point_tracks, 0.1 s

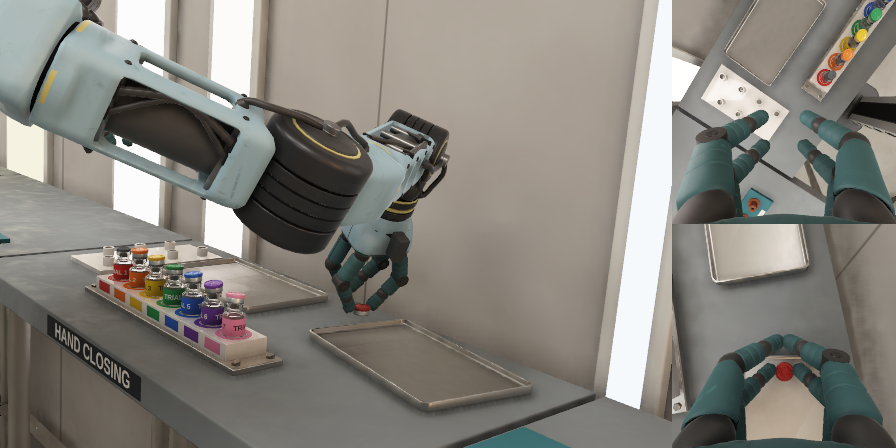R 25 87 1068, -28 80 53, 87 -3 50, 0, tips 19 -7 131, 19 6 131, -19 18 131, -19 -17 131. L -341 -126 1248, 18 98 10, -26 15 -95, 31, tips 19 24 131, 19 -24 131, -19 -24 131, -19 24 131. Base. Camera 332, 7 -98 -18
0: (383.7, 215.8, 1.004)
1: (347.9, 291.6, 1.063)
2: (361.3, 290.5, 1.073)
3: (0.019, -0.007, 0.131)
4: (0.019, 0.006, 0.131)
5: (-0.019, 0.018, 0.131)
6: (-0.019, -0.017, 0.131)
10: (89.7, 58.9, 1.236)
11: (97.6, 139.9, 1.223)
12: (115.6, 138.1, 1.272)
13: (0.019, 0.024, 0.131)
14: (0.019, -0.024, 0.131)
15: (-0.019, -0.024, 0.131)
16: (-0.019, 0.024, 0.131)
base: (0.000, 0.000, 0.000)

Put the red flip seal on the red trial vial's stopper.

0: (346.4, 179.5, 1.012)
1: (312.7, 256.8, 1.071)
2: (326.3, 256.0, 1.081)
3: (0.019, -0.004, 0.130)
4: (0.019, 0.002, 0.129)
5: (-0.019, 0.012, 0.130)
6: (-0.019, -0.011, 0.130)
10: (89.4, 58.8, 1.235)
11: (97.4, 139.9, 1.223)
12: (115.4, 138.1, 1.272)
